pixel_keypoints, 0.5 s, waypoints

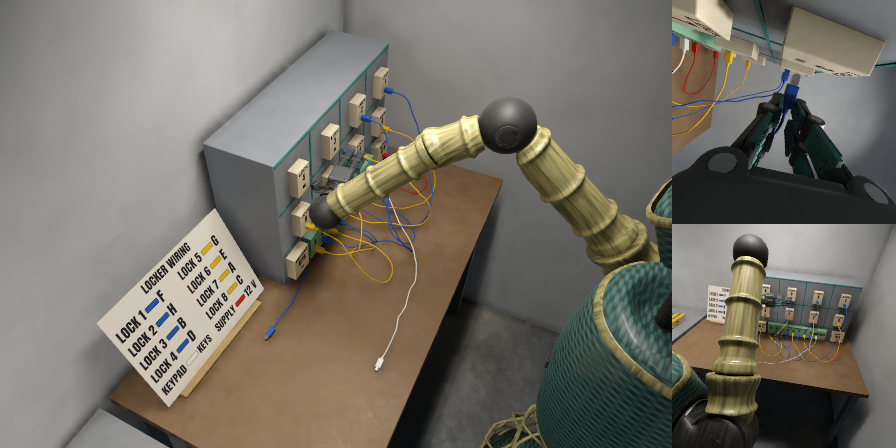R 51 -184 1490, 33 -67 66, 0 -70 -71, 14. Base. Camera 1265, 0 -71 -71

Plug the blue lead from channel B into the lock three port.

R503441500517406497517398504 B500500500
